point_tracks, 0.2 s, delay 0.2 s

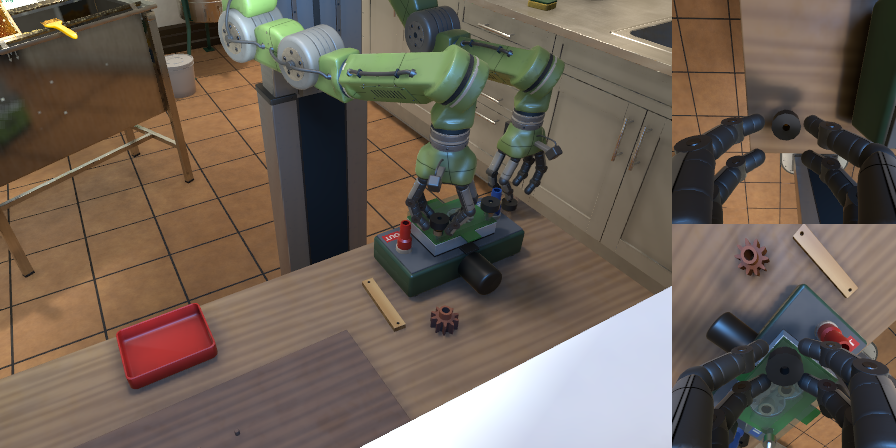R 179 -7 900, 3 79 61, -93 -20 31, 25, tips 18 -21 147, 18 21 146, -18 20 146, -18 -21 147. L 376 -77 1108, 4 79 61, -89 30 -34, 34, tips 18 25 147, 18 -25 147, -18 -25 147, -18 25 147. Base. Camera 1548, -3 -79 -61
0: (445.7, 158.2, 0.826)
1: (452.1, 221.2, 0.893)
2: (425.9, 216.1, 0.907)
3: (0.018, -0.021, 0.147)
4: (0.018, 0.021, 0.146)
5: (-0.018, 0.020, 0.146)
6: (-0.018, -0.021, 0.147)
10: (522.6, 136.0, 1.035)
11: (502.2, 190.0, 1.099)
12: (522.1, 182.9, 1.117)
13: (0.018, 0.025, 0.147)
14: (0.018, -0.025, 0.147)
15: (-0.018, -0.025, 0.147)
16: (-0.018, 0.025, 0.147)
base: (0.000, 0.000, 0.000)

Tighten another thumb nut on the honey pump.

0: (445.2, 157.6, 0.826)
1: (448.2, 214.4, 0.907)
2: (428.8, 222.0, 0.891)
3: (0.018, -0.017, 0.147)
4: (0.018, 0.018, 0.146)
5: (-0.018, 0.018, 0.146)
6: (-0.018, -0.017, 0.147)
10: (522.6, 135.8, 1.035)
11: (502.4, 190.1, 1.098)
12: (521.8, 182.5, 1.118)
15: (-0.018, -0.026, 0.147)
